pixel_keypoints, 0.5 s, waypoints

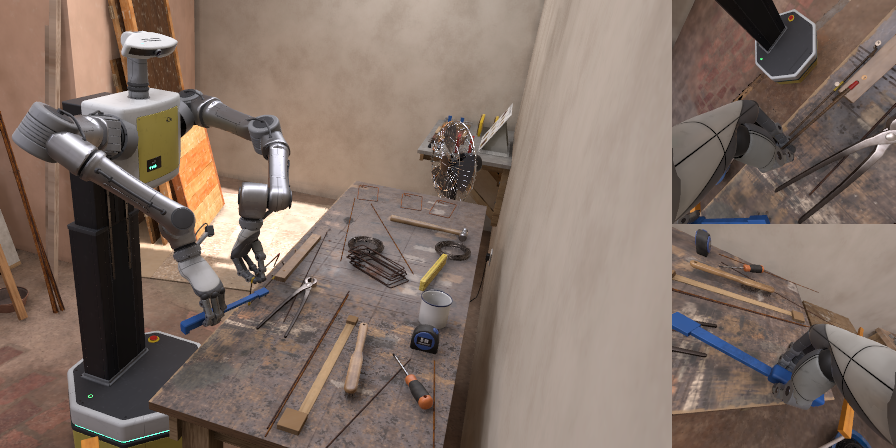R -303 218 1327, -8 87 48, 69 40 -60, 19, tips 16 34 133, 25 68 137, 7 69 138, -11 70 131. L -212 149 1549, 44 90 -3, 78 -40 -49, 0, tips 18 -47 134, 26 -56 136, 6 -54 135, -11 -54 131. Base. Camera 865, 9 -91 -41

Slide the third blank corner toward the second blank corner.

R373570500373628496377635503t508520493i498484495m499494498r500496499 L406521500427575500422579500t500500499i499502499m500499500r500499500 B500500501
